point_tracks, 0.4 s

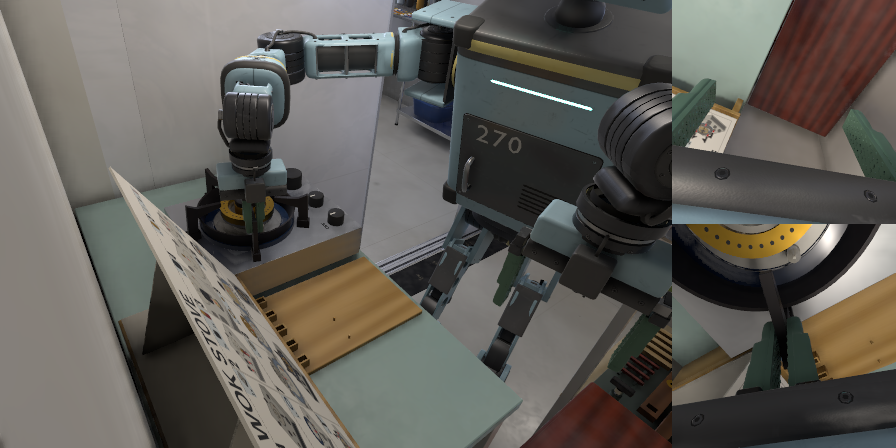R -150 2 772, -8 80 59, 95 -11 28, 8. L 233 104 443, -8 80 59, 75 44 -50, 110. Base. Camera 1426, 8 -80 -59
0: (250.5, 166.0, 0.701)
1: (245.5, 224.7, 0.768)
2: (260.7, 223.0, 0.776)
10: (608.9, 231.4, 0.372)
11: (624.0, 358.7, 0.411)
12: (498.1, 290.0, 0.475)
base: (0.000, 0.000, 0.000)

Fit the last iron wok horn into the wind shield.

0: (251.0, 171.6, 0.708)
1: (247.9, 229.1, 0.776)
2: (258.8, 227.9, 0.781)
10: (608.8, 231.4, 0.372)
11: (623.9, 358.6, 0.411)
12: (498.0, 290.0, 0.475)
